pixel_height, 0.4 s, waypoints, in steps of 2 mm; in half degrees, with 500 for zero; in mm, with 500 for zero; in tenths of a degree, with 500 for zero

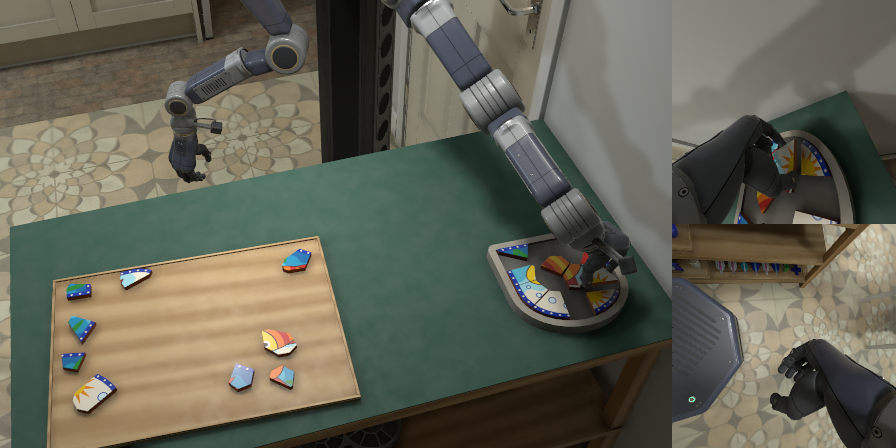R -368 1440 1532, 27 83 49, -41 56 -72, 32, tips 15 23 124, 21 70 125, 4 70 125, -12 70 122, -28 73 109. L 445 1107 890, 0 100 0, -82 -1 -58, 24, tips 15 -20 124, 15 -75 125, 6 -45 63, -10 -43 56, -22 -42 51. Base. Camera 1984, -1 74 68, 100 2 0

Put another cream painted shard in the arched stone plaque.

R203166272500500500499t500499500i500500500m500500500r500500500l500500500 L596276435500499500485t501489498i501511498m500500500r500500500l500500500 B500500500
